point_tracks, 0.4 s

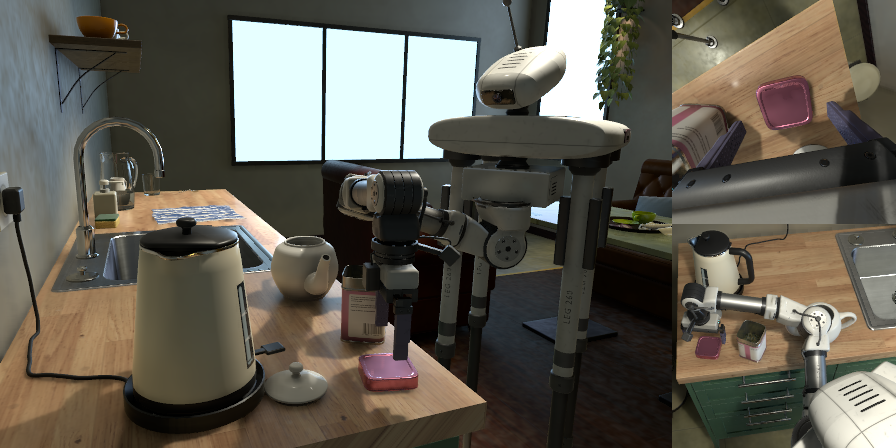R 85 173 772, -2 98 21, 14 21 -97, 110. Camera 400, 2 -98 -21
0: (392.9, 259.4, 0.747)
1: (380.0, 316.7, 0.835)
2: (400.4, 352.2, 0.709)

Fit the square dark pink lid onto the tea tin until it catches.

0: (390.4, 273.0, 0.749)
1: (377.8, 328.8, 0.837)
2: (397.7, 366.2, 0.711)
